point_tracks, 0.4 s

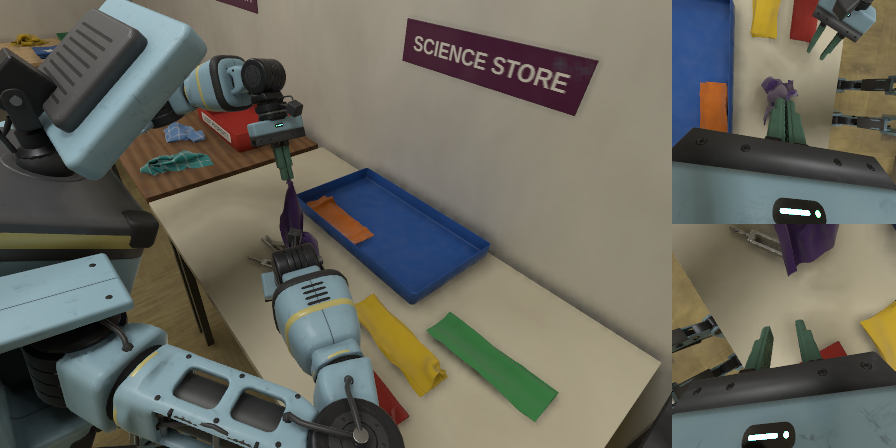R -101 150 816, -16 38 91, 96 -15 24, 32. L -110 -111 840, 19 94 28, -86 30 -41, 2. Base. Camera 714, 2 -79 -62
0: (291.7, 278.9, 0.707)
1: (276.6, 294.6, 0.810)
2: (300.1, 289.9, 0.822)
10: (273.0, 118.6, 0.806)
11: (281.4, 174.5, 0.835)
12: (290.2, 172.1, 0.844)
base: (0.000, 0.000, 0.000)

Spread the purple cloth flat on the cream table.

0: (291.8, 279.0, 0.707)
1: (276.7, 294.6, 0.810)
2: (300.2, 290.0, 0.822)
10: (272.5, 117.3, 0.804)
11: (281.3, 173.3, 0.833)
12: (289.6, 171.1, 0.841)
